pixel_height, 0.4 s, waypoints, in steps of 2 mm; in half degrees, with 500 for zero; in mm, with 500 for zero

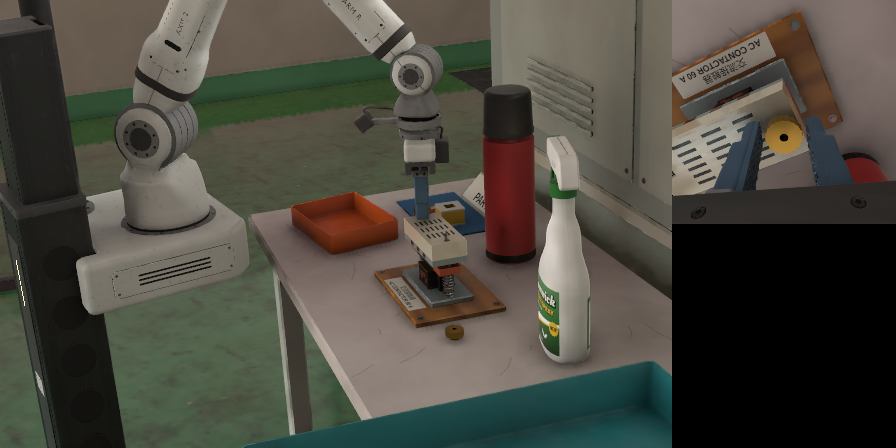R 92 624 1690, -1 100 0, 7 0 100, 33. Camera 1553, -3 36 93, 100 8 0

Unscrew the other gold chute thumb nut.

R421206464499608500500
